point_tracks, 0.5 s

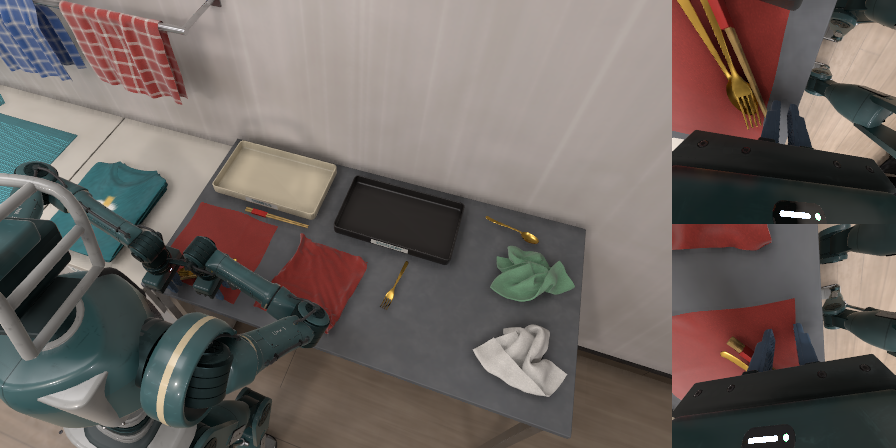R -310 181 1216, 4 55 83, -34 79 -51, 28. L -441 169 1222, 2 55 83, -33 79 -52, 11. Base. Camera 1122, -3 -56 -83
0: (209.8, 268.8, 1.116)
1: (225.8, 281.8, 1.228)
2: (217.7, 296.9, 1.204)
10: (159.5, 263.7, 1.123)
11: (171.8, 289.5, 1.214)
12: (177.7, 279.6, 1.231)
base: (0.000, 0.000, 0.000)

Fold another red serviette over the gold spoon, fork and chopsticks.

0: (210.9, 269.8, 1.124)
1: (225.8, 284.2, 1.233)
2: (219.6, 295.8, 1.215)
10: (162.8, 263.0, 1.132)
11: (174.8, 288.7, 1.224)
12: (180.6, 278.9, 1.240)
